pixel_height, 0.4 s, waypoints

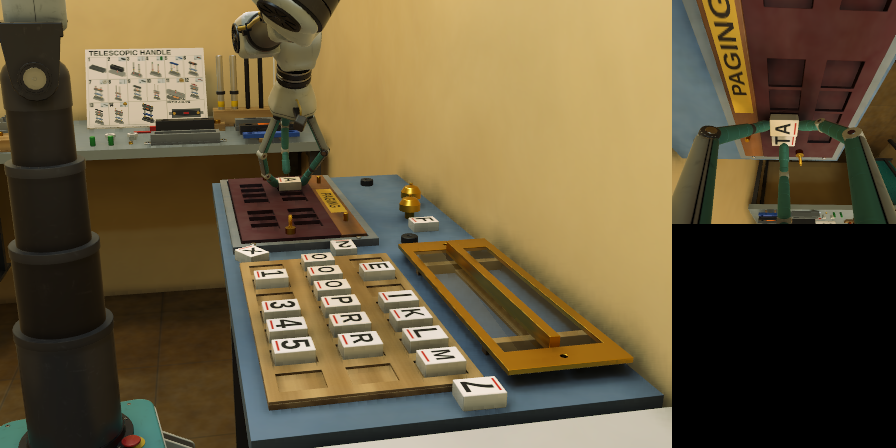R -91 320 1366, -9 91 40, -94 -20 26, 39, tips 0 -29 199, 25 15 200, -18 10 198. Base. Camera 360, 0 29 96, 100 0 0

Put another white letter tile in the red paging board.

R287178035500500500485t500505499i494493498m501500500
